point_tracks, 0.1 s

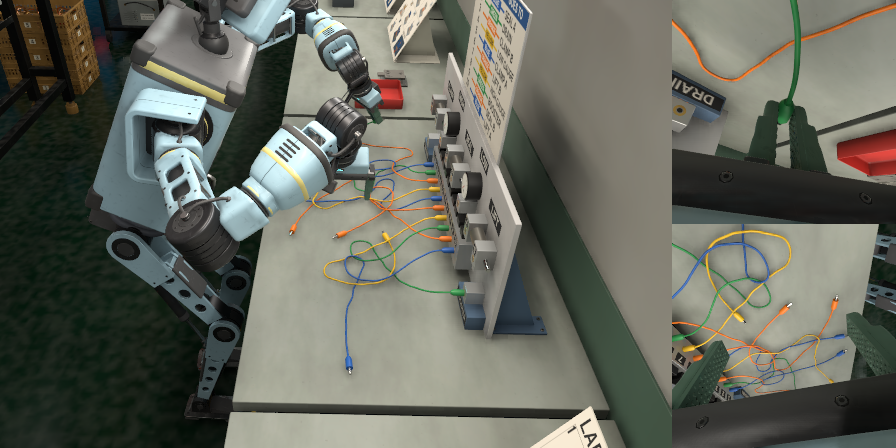R 4 -65 1202, -2 54 84, -100 -2 -1, 110. L 124 -324 1784, 40 55 74, -52 -53 67, 12. Base. Camera 912, 2 -80 -60
0: (338.6, 154.4, 1.101)
1: (368.4, 192.4, 1.203)
2: (305.5, 190.9, 1.201)
10: (361.4, 89.0, 1.695)
11: (372.7, 115.0, 1.795)
12: (378.6, 119.3, 1.773)
base: (0.000, 0.000, 0.000)

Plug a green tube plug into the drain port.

0: (338.8, 154.4, 1.101)
1: (368.5, 192.4, 1.203)
2: (305.6, 190.9, 1.201)
10: (372.5, 88.0, 1.696)
11: (388.1, 117.3, 1.778)
12: (390.1, 120.3, 1.762)
